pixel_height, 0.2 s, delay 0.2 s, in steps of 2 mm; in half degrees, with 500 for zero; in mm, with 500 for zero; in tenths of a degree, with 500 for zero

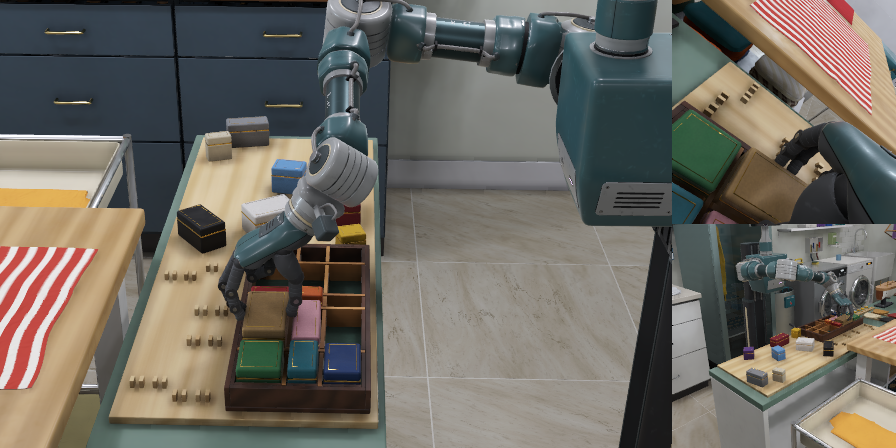R -91 766 1184, 1 100 0, -100 1 1, 52, tips 15 12 124, 24 79 125, 6 79 125, -10 43 56, -22 42 51. Base. Camera 1647, 0 47 88, 100 -1 0

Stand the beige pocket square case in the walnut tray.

R263308440500500500485t501516498i499492499m500493498r500500500l500500500 B500500500
